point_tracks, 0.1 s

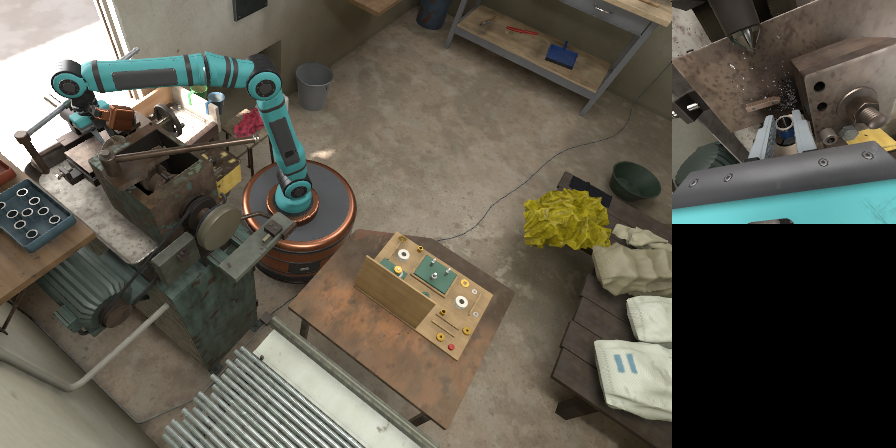R -737 -269 1298, 4 61 79, 66 -61 44, 24. Base. Camera 2077, 13 -56 -82
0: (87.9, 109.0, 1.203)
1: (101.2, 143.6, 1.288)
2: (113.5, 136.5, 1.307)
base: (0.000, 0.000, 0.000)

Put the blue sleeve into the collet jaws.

0: (87.8, 109.2, 1.204)
1: (102.8, 143.3, 1.290)
2: (112.8, 137.4, 1.306)
